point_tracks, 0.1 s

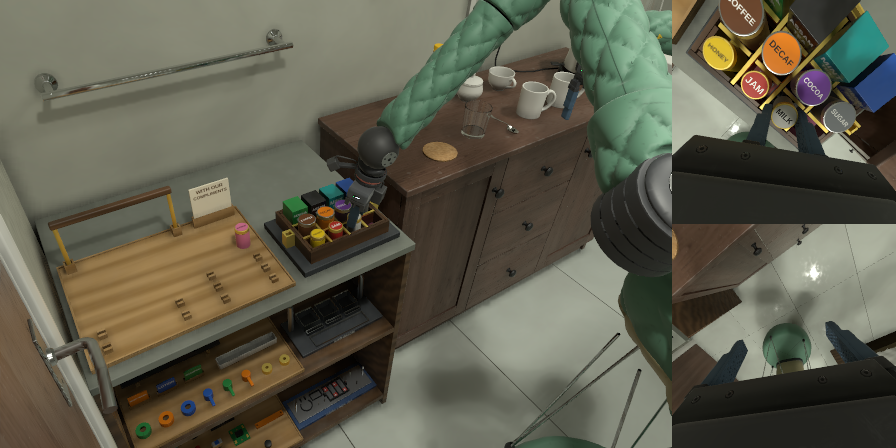R 610 -273 1264, -3 76 65, 96 -15 22, 110. L 46 -16 1238, -21 69 69, 43 -57 70, 33. Base. Camera 1609, 3 -76 -65
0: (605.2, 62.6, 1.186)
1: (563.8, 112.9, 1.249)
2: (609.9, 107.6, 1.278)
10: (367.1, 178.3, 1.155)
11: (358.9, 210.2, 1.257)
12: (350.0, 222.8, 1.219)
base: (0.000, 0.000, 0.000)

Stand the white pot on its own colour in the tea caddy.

0: (605.1, 62.6, 1.186)
1: (563.7, 112.9, 1.249)
2: (609.8, 107.6, 1.278)
10: (366.8, 181.1, 1.160)
11: (358.2, 213.5, 1.259)
12: (350.4, 224.5, 1.227)
